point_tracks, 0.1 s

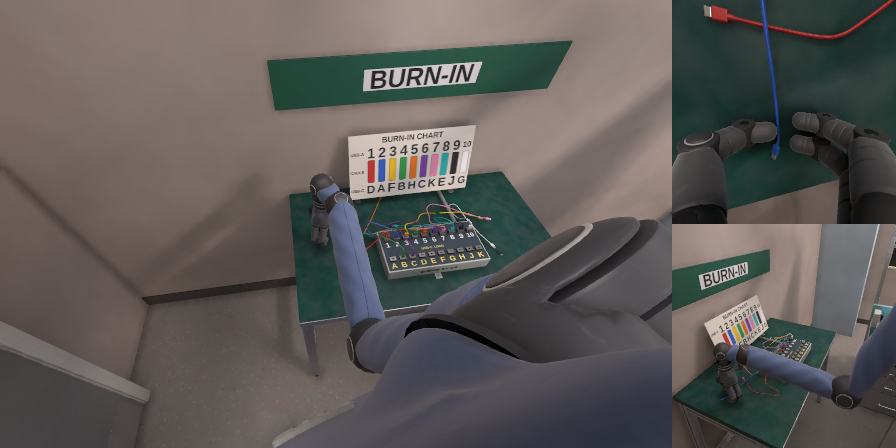R -50 47 1191, -1 66 76, -25 73 -64, 16, tips 0 -20 158, 15 19 160, -15 18 160. Base. Head -35 50. Camera 952, 0 -64 -77
0: (321.7, 214.2, 1.101)
1: (323.5, 231.6, 1.203)
2: (321.0, 238.6, 1.180)
3: (0.000, -0.020, 0.158)
4: (0.015, 0.019, 0.160)
5: (-0.015, 0.018, 0.160)
base: (0.000, 0.000, 0.000)
head: (-0.610, 0.874)

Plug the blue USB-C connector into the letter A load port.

0: (321.7, 214.1, 1.102)
1: (323.4, 232.1, 1.202)
2: (321.3, 237.9, 1.183)
3: (0.000, -0.015, 0.159)
4: (0.015, 0.014, 0.160)
5: (-0.015, 0.013, 0.160)
head: (-0.607, 0.873)
